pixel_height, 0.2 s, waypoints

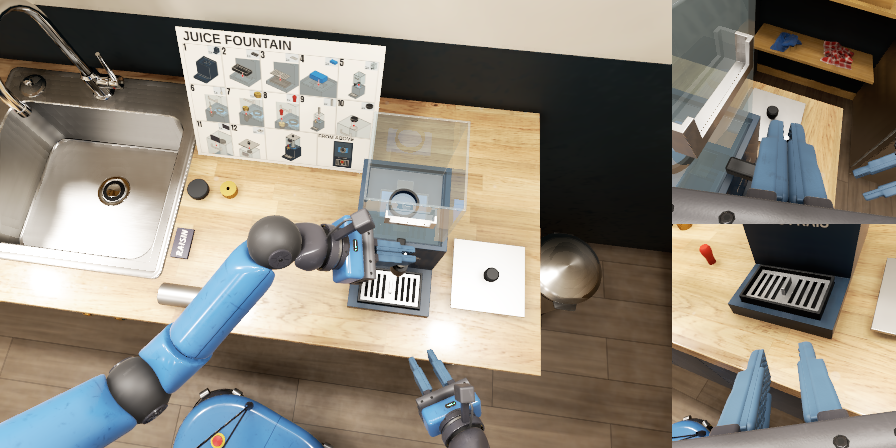R 141 884 23, -30 58 76, 93 0 37, 26. L 94 715 183, 87 50 4, 4 1 -100, 4. Base. Camera 992, -2 95 32, 100 2 0

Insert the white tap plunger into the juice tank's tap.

R422361108500502500500 L403255272500499500496 B500500500
